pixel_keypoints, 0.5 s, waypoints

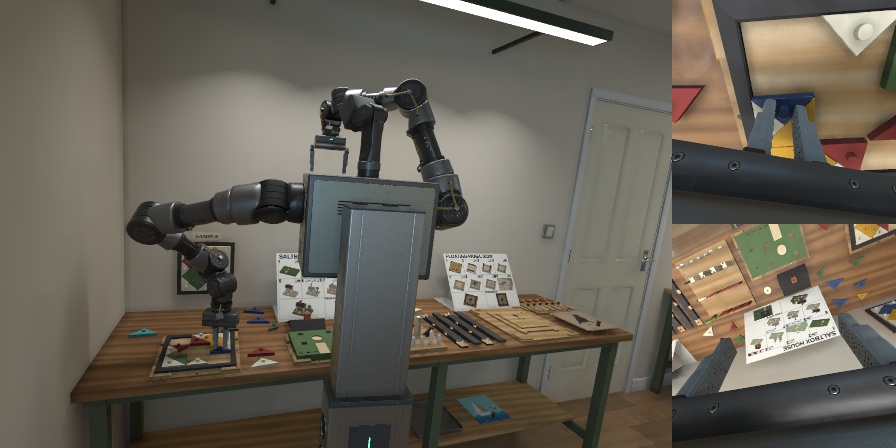R -29 -203 1283, -7 99 14, -98 -5 -18, 110. L -389 406 1161, -7 99 14, -100 -7 -3, 19. Base. Camera 1434, 8 -99 -14

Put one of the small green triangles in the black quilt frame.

R494368500 L397610533391659533401660532 B500500500
